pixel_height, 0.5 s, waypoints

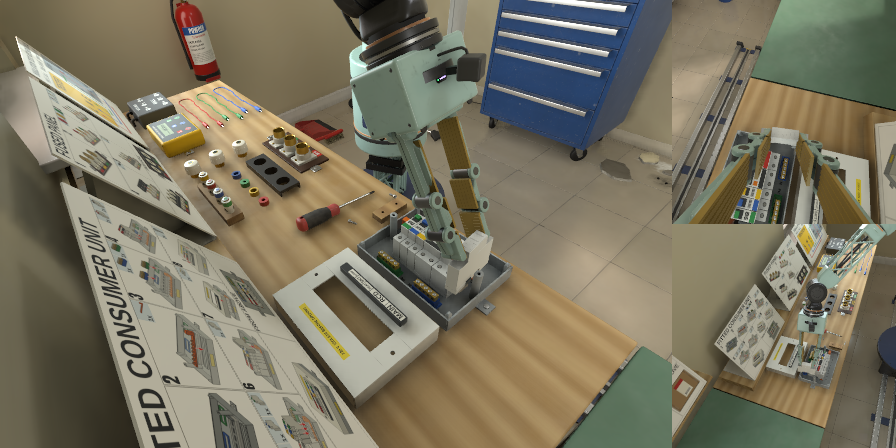R 137 363 360, 30 89 -35, -74 -1 -68, 43. Base. Camera 534, -7 67 73, 100 10 0

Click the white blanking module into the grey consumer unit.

R398170175503510500486 B500500500
